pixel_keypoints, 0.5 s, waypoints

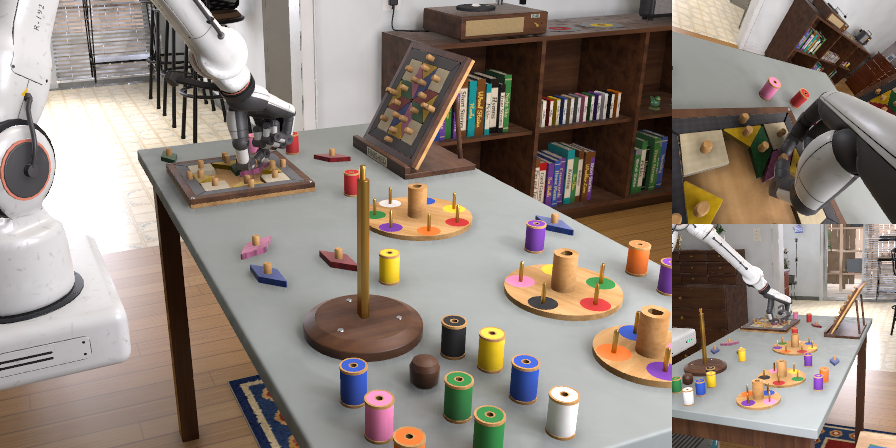R -157 -113 1549, 4 91 41, 40 -39 83, 0, tips 25 50 154, 26 78 157, 9 64 89, -14 61 79, -31 59 72. Base. Camera 1246, -1 -93 -37

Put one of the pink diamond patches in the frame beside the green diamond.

R416327500417417498424411501t500496499i500504500m500500500r500500500l501500500 B500500500
